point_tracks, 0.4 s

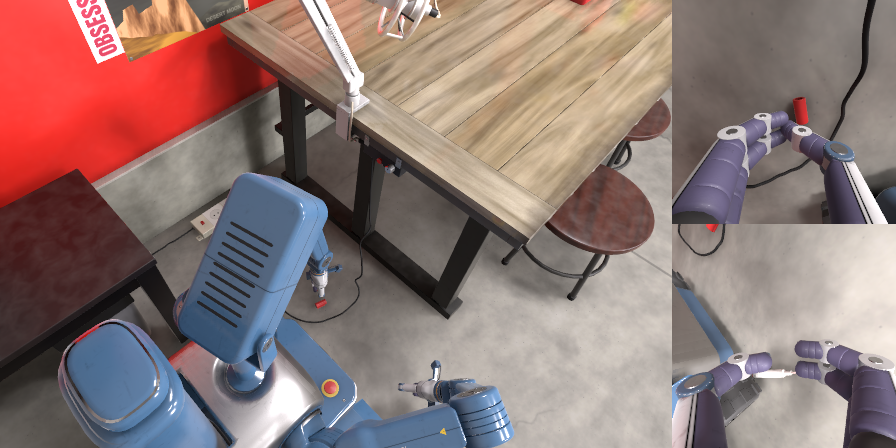R 222 500 1334, -46 26 85, 88 26 40, 22, tips 0 -20 128, 12 18 130, -12 18 130. L -62 235 1575, -3 58 81, 25 79 -56, 0, tips 0 5 145, 12 -4 146, -12 -4 146. Camera 1491, 3 -58 -81
0: (433.8, 390.0, 1.233)
1: (402.4, 386.8, 1.326)
2: (413.5, 388.4, 1.343)
3: (0.000, -0.020, 0.128)
4: (0.012, 0.018, 0.130)
5: (-0.012, 0.018, 0.130)
10: (317.6, 272.1, 1.478)
11: (318.4, 290.9, 1.570)
12: (317.1, 286.0, 1.581)
13: (0.000, 0.005, 0.145)
14: (0.012, -0.004, 0.146)
15: (-0.012, -0.004, 0.146)

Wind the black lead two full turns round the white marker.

0: (438.1, 400.2, 1.247)
1: (401.7, 400.2, 1.322)
2: (410.2, 392.3, 1.351)
3: (0.000, -0.021, 0.130)
4: (0.012, 0.020, 0.131)
5: (-0.012, 0.020, 0.131)
13: (0.000, 0.004, 0.144)
14: (0.012, -0.002, 0.145)
15: (-0.012, -0.002, 0.145)
